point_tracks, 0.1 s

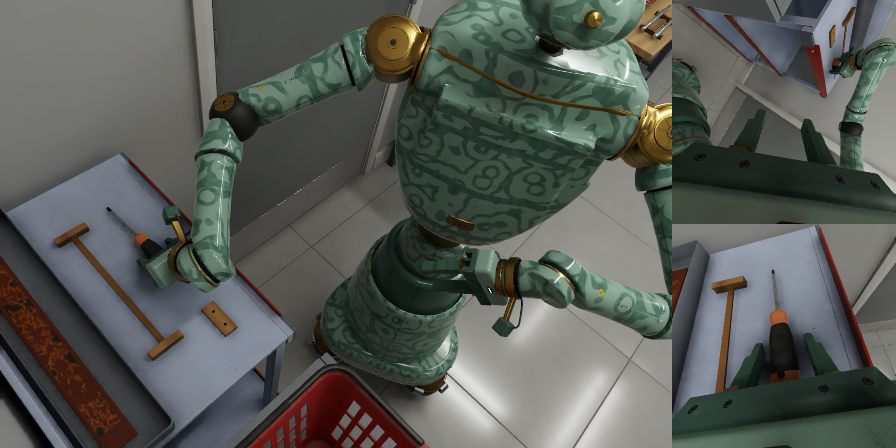R -343 57 1010, -65 -4 76, 64 -56 52, 55. L 177 95 952, -82 4 57, -47 -60 -65, 50. Base. Camera 1838, 14 -57 -81
0: (183.4, 258.4, 0.919)
1: (140.0, 264.3, 0.991)
2: (171.9, 241.2, 1.029)
10: (499.6, 277.1, 0.884)
11: (426.1, 264.9, 0.929)
12: (439.8, 285.9, 0.974)
base: (0.000, 0.000, 0.000)

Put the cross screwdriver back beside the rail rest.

0: (184.1, 257.0, 0.917)
1: (140.5, 263.2, 0.988)
2: (172.8, 239.9, 1.027)
10: (499.5, 276.8, 0.884)
11: (426.1, 264.7, 0.929)
12: (439.8, 285.6, 0.975)
